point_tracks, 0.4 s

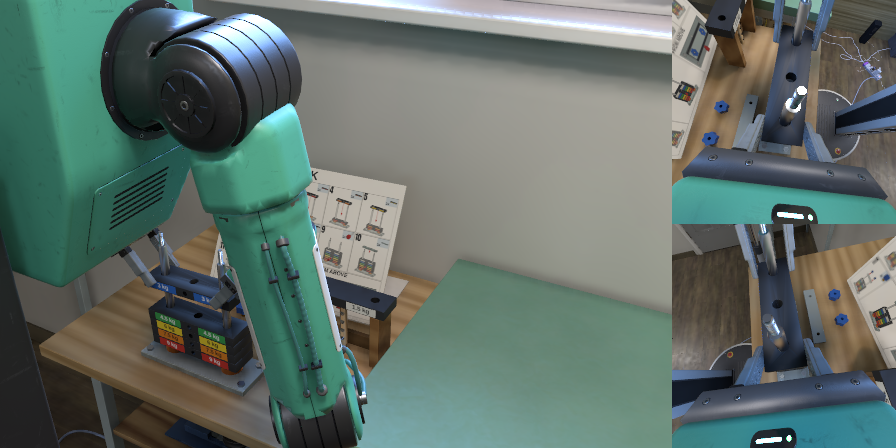R -194 124 1286, -56 51 65, 49 -43 76, 56. L -331 90 1355, 56 82 10, -49 43 -76, 56. Base. Camera 920, -1 -87 -48
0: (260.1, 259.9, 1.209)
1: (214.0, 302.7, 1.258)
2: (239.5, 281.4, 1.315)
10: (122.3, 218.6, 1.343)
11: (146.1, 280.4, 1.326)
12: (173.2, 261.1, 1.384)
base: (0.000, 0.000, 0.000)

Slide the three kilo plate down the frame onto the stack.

0: (261.0, 282.9, 1.231)
1: (218.1, 322.7, 1.285)
2: (239.7, 303.5, 1.334)
10: (125.7, 239.2, 1.365)
11: (151.0, 298.9, 1.351)
12: (174.0, 281.9, 1.401)
